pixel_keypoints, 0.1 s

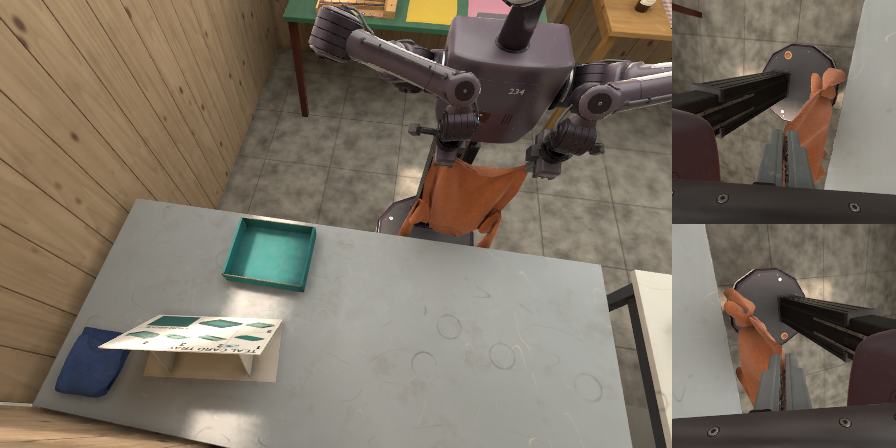R 284 -187 1018, 8 15 99, 15 -98 14, 3. L 524 -154 992, 8 15 99, -15 98 -14, 2. Base. Camera 1231, -3 -47 -88

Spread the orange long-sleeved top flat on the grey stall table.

R609382524599409522600402521 L709401526688425523688417522 B500500500
